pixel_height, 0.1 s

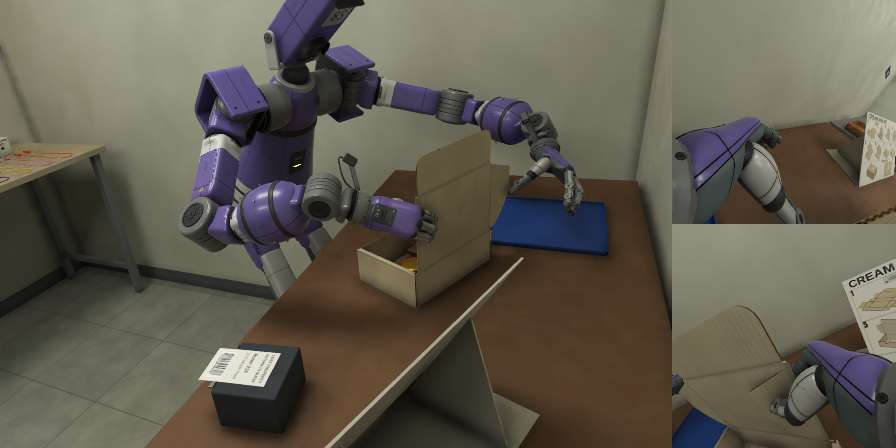R 138 424 854, 66 52 55, 64 -1 -77, 3, tips 19 31 124, 22 48 125, 3 49 126, -12 50 120. L 393 451 969, -65 53 -55, -65 0 76, 96, tips 15 17 121, 21 -110 122, 4 -110 123, -13 -111 120. Base. Camera 611, -5 43 90, 99 11 0

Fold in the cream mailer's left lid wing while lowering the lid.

R430225174500500502497t499528489i497482491m502491495r500500500 L533193163499498501500t500500500i500499500 B500500500
